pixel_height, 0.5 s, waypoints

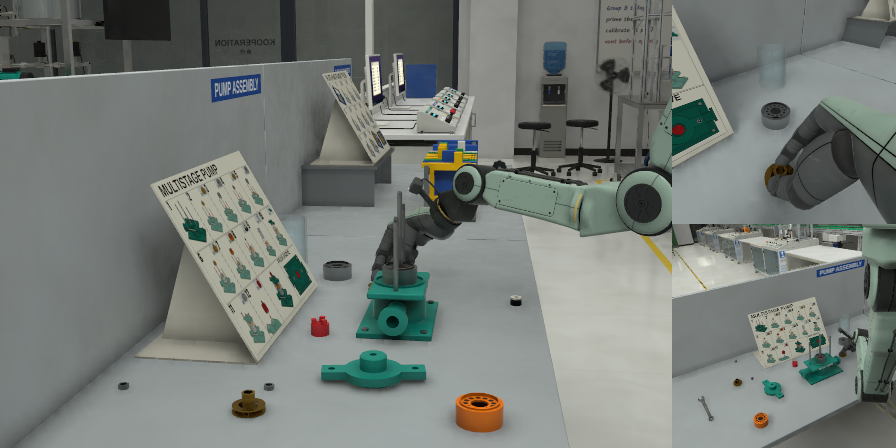R 80 419 1573, -51 85 -16, -29 1 96, 4, tips 19 38 149, 22 69 150, 8 52 82, -13 49 73. Base. Camera 448, 0 20 98, 100 1 0

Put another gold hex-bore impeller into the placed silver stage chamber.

R380242092500503500496t501510498i501494498m500501494r500502496 B500500500
